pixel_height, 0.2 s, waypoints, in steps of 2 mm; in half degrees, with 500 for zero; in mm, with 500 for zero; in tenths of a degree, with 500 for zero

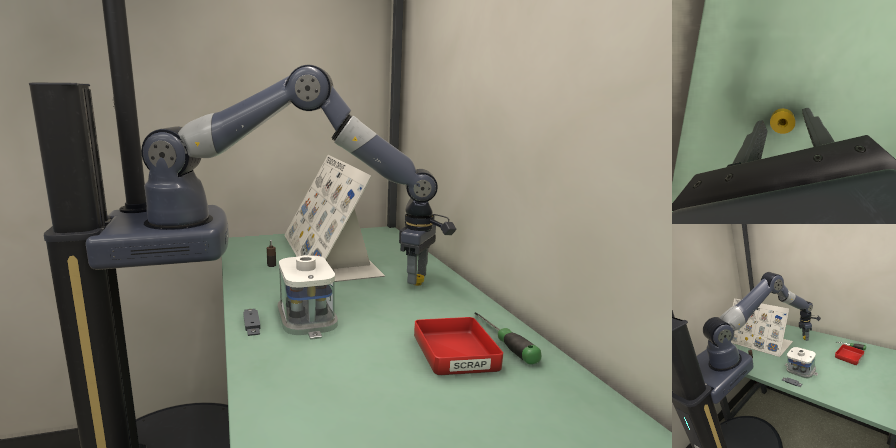R 199 431 1092, 0 100 0, -52 0 -85, 54. Base. Camera 1276, 0 27 96, 100 0 0

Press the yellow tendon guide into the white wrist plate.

R416274422 B500500500
